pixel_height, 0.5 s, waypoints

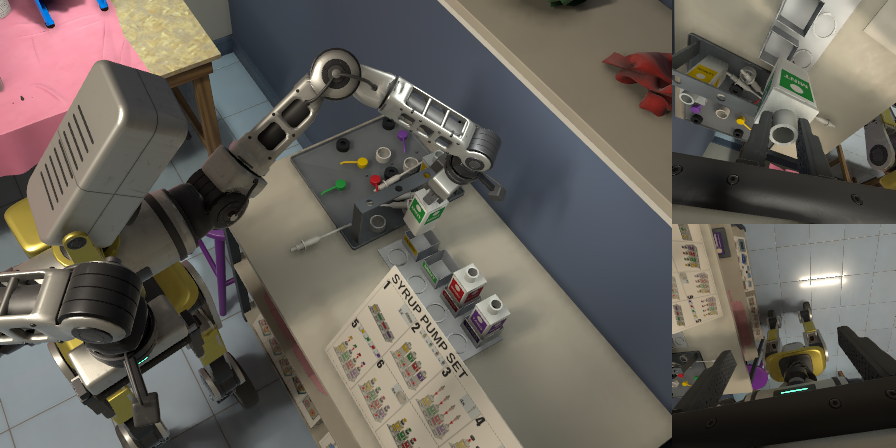R -191 716 233, 0 100 0, -79 0 -62, 110. L 248 1028 732, -20 96 21, -70 1 -71, 26. Base. Camera 1302, 3 84 54, 100 -4 0

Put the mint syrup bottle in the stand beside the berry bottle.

R151375586 L455229208490503490474 B500500500
